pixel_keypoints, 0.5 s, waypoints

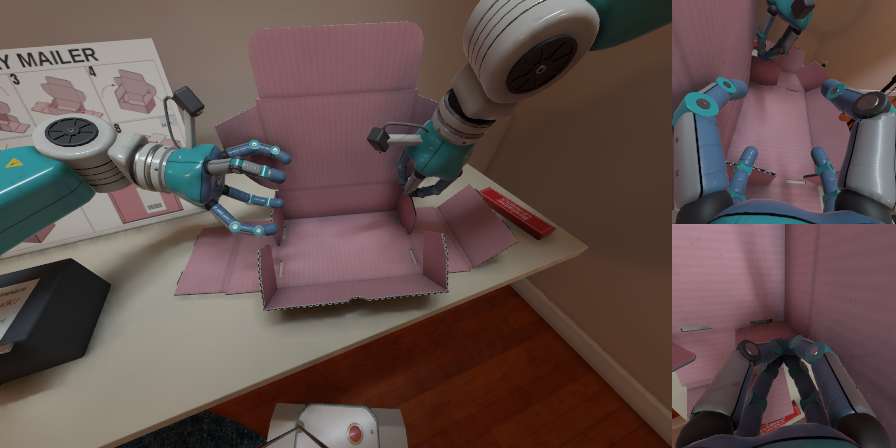R 125 -60 374, -11 41 90, 63 -68 38, 0, tips 0 -5 123, 5 0 123, 0 5 123, -6 0 124. L -83 -45 313, 96 17 21, 25 -21 -94, 88, tips 0 51 123, 51 0 123, 0 -50 123, -51 0 124. Base. Head 2 46. Camera 312, -3 -69 -72

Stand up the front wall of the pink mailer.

R613367517570454511575443511t500527478i463500463m500464464r538500463 L348429519441434513441474521t500500500i500500500m500496500r500500499 B500500499
